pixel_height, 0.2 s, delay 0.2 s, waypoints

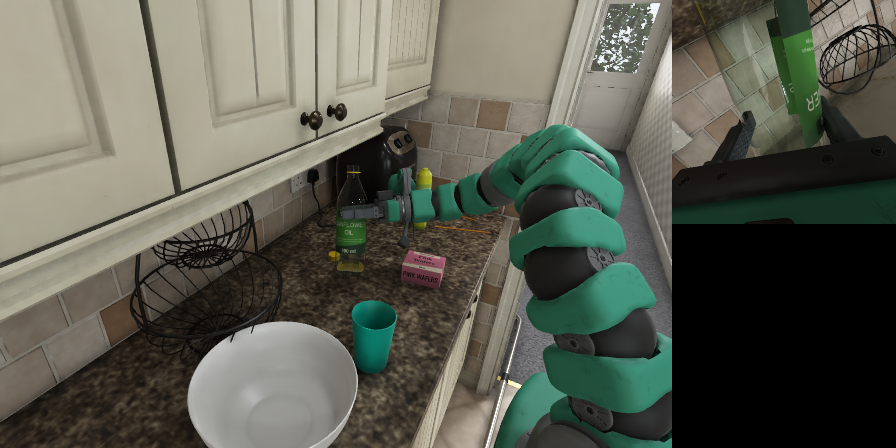R 33 406 854, -99 10 -1, -2 -31 -95, 74. Camera 624, 1 46 89, 100 -2 0

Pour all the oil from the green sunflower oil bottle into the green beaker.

R377211254472485499482
